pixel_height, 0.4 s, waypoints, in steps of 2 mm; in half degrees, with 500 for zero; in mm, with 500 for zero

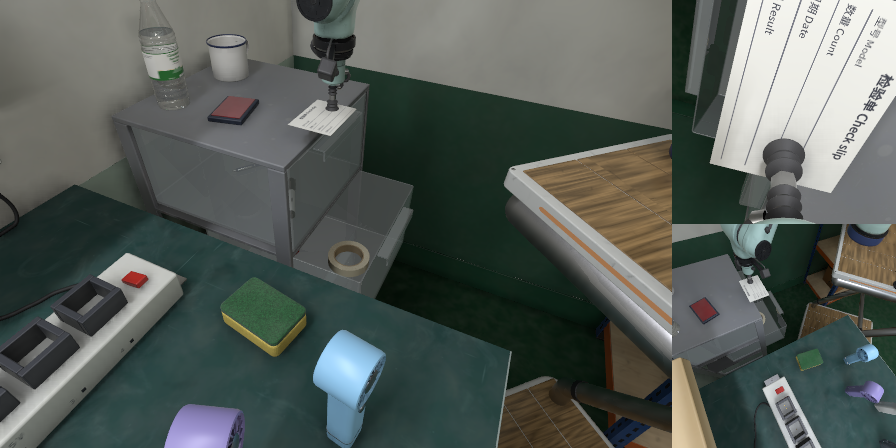R 2 324 674, -1 100 0, -99 -1 -14, 0. Camera 1248, 2 67 75, 100 -3 0

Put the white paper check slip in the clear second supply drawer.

R361144435500499499500
